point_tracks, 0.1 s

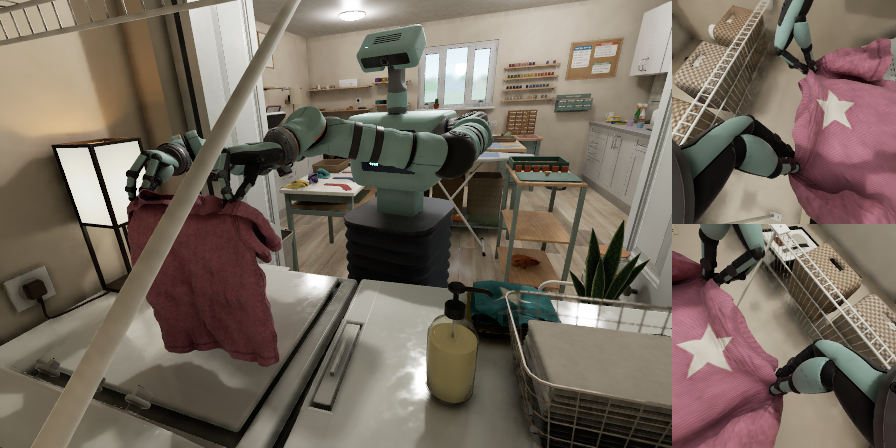R -328 -47 548, -17 87 -46, 8 -45 -89, 0, tips 13 34 106, 18 43 106, 2 40 105. L -164 -41 504, -15 91 -39, 82 34 47, 0, tips 13 -31 106, 19 -42 105, 3 -38 105. Base. Camera 470, -6 -93 -35
0: (168.3, 140.6, 0.603)
1: (142.3, 197.9, 0.557)
2: (136.9, 191.7, 0.539)
3: (0.013, 0.034, 0.106)
4: (0.018, 0.043, 0.106)
5: (0.002, 0.040, 0.105)
10: (248.5, 134.0, 0.550)
11: (235.2, 198.8, 0.508)
12: (222.6, 194.0, 0.499)
13: (0.013, -0.031, 0.106)
14: (0.019, -0.042, 0.105)
15: (0.003, -0.038, 0.105)
base: (0.000, 0.000, 0.000)

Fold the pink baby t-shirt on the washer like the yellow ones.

0: (167.3, 141.6, 0.601)
1: (140.6, 198.9, 0.554)
2: (135.4, 192.6, 0.536)
3: (0.016, 0.065, 0.092)
4: (0.016, 0.023, 0.096)
5: (0.004, 0.032, 0.101)
10: (248.8, 135.6, 0.549)
11: (234.7, 200.1, 0.505)
12: (221.9, 195.2, 0.496)
13: (0.016, -0.060, 0.093)
14: (0.015, -0.024, 0.096)
15: (0.004, -0.030, 0.100)
